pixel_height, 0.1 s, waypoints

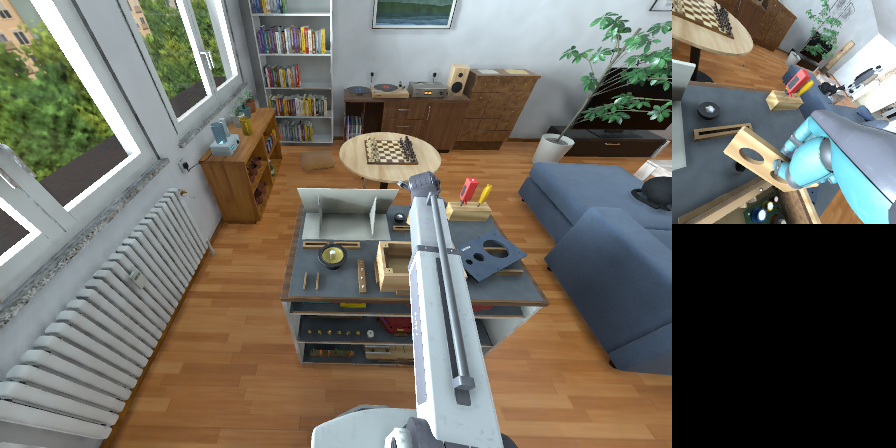R 346 634 713, 0 100 0, 80 0 60, 0, tips 15 42 122, 16 59 122, 7 33 71, -8 29 64, -17 31 57. Base. Camera 879, 0 69 73, 100 0 0

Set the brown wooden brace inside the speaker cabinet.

R426219250499518500500t502521490i503483494m500500500r500499499l501500501 B500500500
